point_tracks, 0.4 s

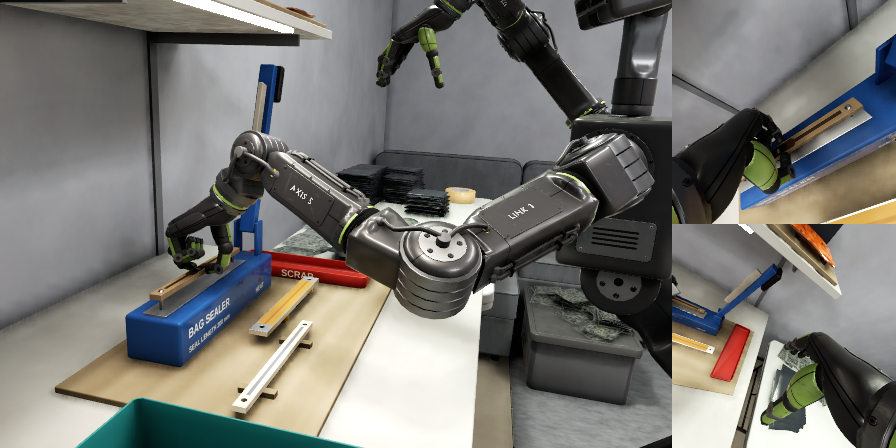R 140 -273 1008, -4 97 25, -87 -16 46, 96, tips 15 -12 123, 21 106 124, 4 106 125, -13 107 122, -28 104 102. L -212 80 826, -5 97 25, 97 11 -23, 6, tips 18 -32 106, 18 -61 107, 6 -45 62, -10 -42 56, -22 -41 51. Base. Camera 385, 4 -97 -25
0: (413.7, 12.7, 0.978)
1: (438.1, 80.9, 0.982)
2: (380.9, 78.9, 1.035)
3: (0.015, -0.012, 0.123)
4: (0.021, 0.106, 0.124)
5: (0.004, 0.106, 0.125)
6: (-0.013, 0.107, 0.122)
7: (-0.028, 0.104, 0.102)
10: (197.9, 199.3, 0.795)
11: (206.9, 275.6, 0.823)
12: (191.6, 273.4, 0.829)
13: (0.018, -0.032, 0.106)
14: (0.018, -0.061, 0.107)
15: (0.006, -0.045, 0.062)
16: (-0.010, -0.042, 0.056)
17: (-0.022, -0.041, 0.051)
base: (0.000, 0.000, 0.000)

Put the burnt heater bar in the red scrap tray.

0: (413.7, 12.7, 0.978)
1: (438.0, 81.0, 0.982)
2: (380.9, 79.0, 1.035)
10: (197.6, 188.1, 0.791)
11: (204.8, 264.9, 0.819)
12: (193.1, 263.3, 0.824)
13: (0.018, -0.035, 0.105)
14: (0.018, -0.057, 0.106)
17: (-0.022, -0.042, 0.051)
